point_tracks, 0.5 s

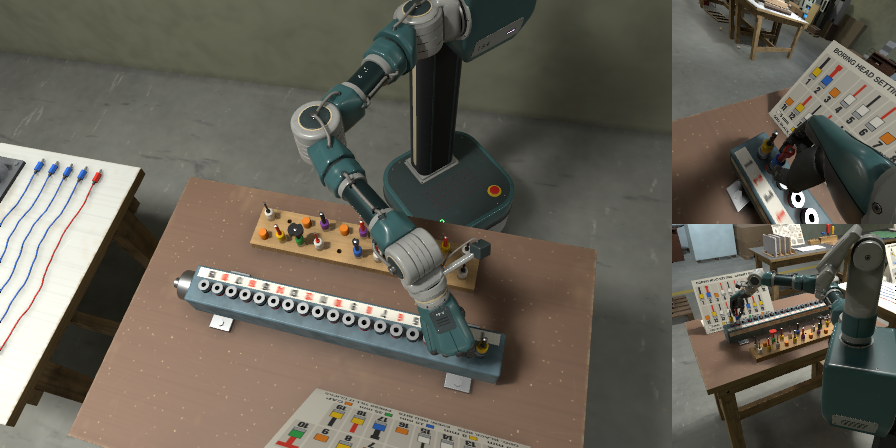R 232 210 944, 36 39 84, 23 84 -49, 10, tips 15 30 124, 15 64 126, 7 45 62, -10 43 56, -22 42 51. Base. Camera 1874, -13 -47 -87
0: (452.2, 324.0, 0.843)
1: (460.7, 331.6, 0.952)
2: (466.6, 347.3, 0.937)
3: (0.015, 0.030, 0.124)
4: (0.015, 0.064, 0.126)
5: (0.007, 0.045, 0.062)
6: (-0.010, 0.043, 0.056)
7: (-0.022, 0.042, 0.051)
base: (0.000, 0.000, 0.000)

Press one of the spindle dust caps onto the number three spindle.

0: (454.2, 293.8, 0.785)
1: (460.8, 304.3, 0.896)
2: (468.7, 323.1, 0.879)
3: (0.015, 0.025, 0.124)
4: (0.015, 0.068, 0.126)
5: (0.007, 0.042, 0.072)
6: (-0.010, 0.041, 0.064)
7: (-0.021, 0.040, 0.057)
